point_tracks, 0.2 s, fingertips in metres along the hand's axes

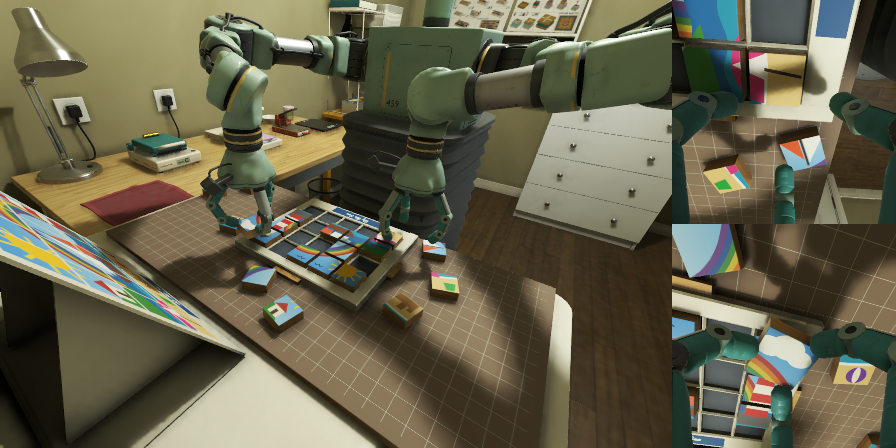R -158 0 576, -6 85 53, -64 -44 63, 45, tips 0 -29 135, 28 13 133, -27 14 133. L 142 10 599, -5 86 50, 2 -50 87, 80, tips 0 48 147, 42 -24 147, -42 -24 147. Base. Camera 377, 4 -86 -52
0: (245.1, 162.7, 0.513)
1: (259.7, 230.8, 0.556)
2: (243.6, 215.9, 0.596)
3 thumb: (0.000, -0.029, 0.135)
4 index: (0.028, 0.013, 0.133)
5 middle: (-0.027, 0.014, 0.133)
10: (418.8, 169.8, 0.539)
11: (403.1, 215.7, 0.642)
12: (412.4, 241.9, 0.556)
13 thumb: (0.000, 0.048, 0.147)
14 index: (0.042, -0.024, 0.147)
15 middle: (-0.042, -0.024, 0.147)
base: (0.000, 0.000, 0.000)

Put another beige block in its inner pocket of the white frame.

0: (277.4, 172.9, 0.512)
1: (290.0, 237.2, 0.563)
2: (271.2, 227.5, 0.587)
3 thumb: (0.000, -0.025, 0.133)
4 index: (0.015, 0.010, 0.127)
5 middle: (-0.015, 0.010, 0.127)
10: (448.2, 179.0, 0.538)
11: (432.6, 223.8, 0.640)
12: (435.7, 250.4, 0.556)
13 thumb: (0.000, 0.047, 0.146)
14 index: (0.041, -0.024, 0.147)
15 middle: (-0.041, -0.024, 0.146)
